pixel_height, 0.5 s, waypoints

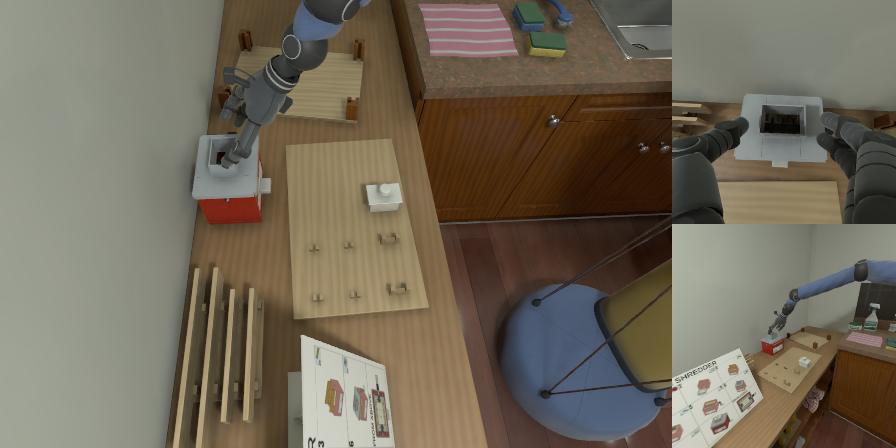R -203 632 577, -61 79 -3, -5 0 100, 93, tips 0 -58 176, 15 57 178, -15 57 178. Base. Camera 843, 2 86 51, 100 -2 0

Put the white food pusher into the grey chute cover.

R274133240498527504456t500523500i500476500m500476500 B500500500
